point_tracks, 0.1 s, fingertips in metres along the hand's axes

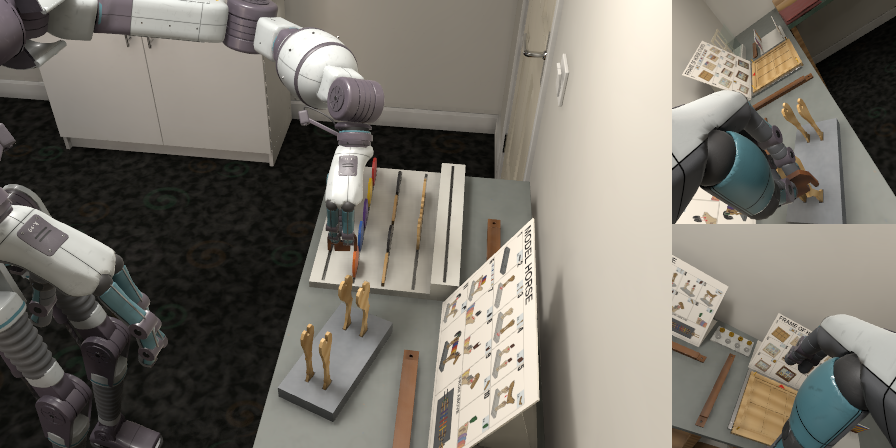R -269 116 825, 2 76 65, 95 18 -24, 119, tips 21 -14 152, 30 130 154, 6 130 155. L 11 16 1416, 1 78 62, 6 -62 78, 0, tips 21 -47 153, 34 -67 155, 7 -67 154. Base. Camera 1152, -2 -76 -65
0: (66.8, 247.3, 0.747)
1: (41.3, 313.4, 0.842)
2: (150.0, 340.1, 0.808)
3 thumb: (0.021, -0.014, 0.152)
4 index: (0.030, 0.130, 0.154)
5 middle: (0.006, 0.130, 0.155)
10: (340.4, 180.0, 1.341)
11: (341.3, 227.9, 1.423)
12: (340.7, 234.5, 1.408)
13 thumb: (0.021, -0.047, 0.153)
14 index: (0.034, -0.067, 0.155)
15 middle: (0.007, -0.067, 0.154)
base: (0.000, 0.000, 0.000)

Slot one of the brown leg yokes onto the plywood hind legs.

0: (66.8, 247.5, 0.747)
1: (41.3, 313.6, 0.842)
2: (150.1, 340.1, 0.808)
10: (345.6, 181.7, 1.310)
11: (346.5, 230.6, 1.393)
12: (343.8, 237.1, 1.378)
13 thumb: (0.025, -0.073, 0.141)
14 index: (0.030, -0.053, 0.149)
15 middle: (0.008, -0.054, 0.147)
